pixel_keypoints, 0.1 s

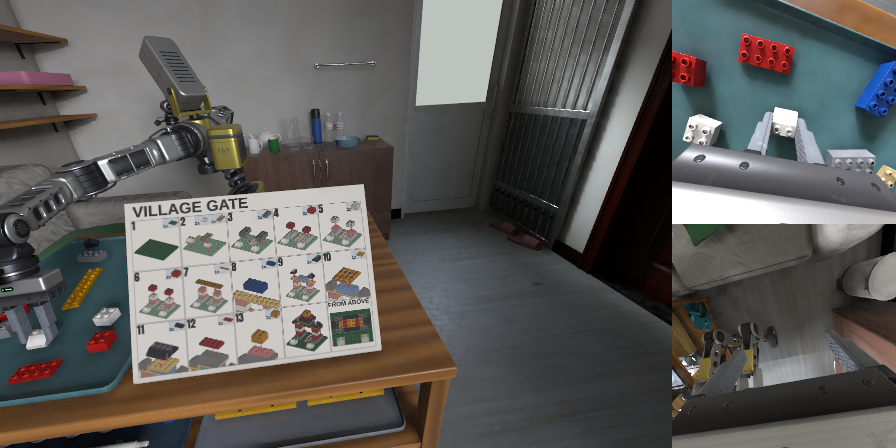R -850 -413 1523, 5 90 44, -12 -43 89, 110. L -579 214 546, 8 97 24, -98 13 -16, 30. Base. Camera 1210, -5 -90 -44

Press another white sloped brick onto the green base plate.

L182577500198663505210660495 B500500500
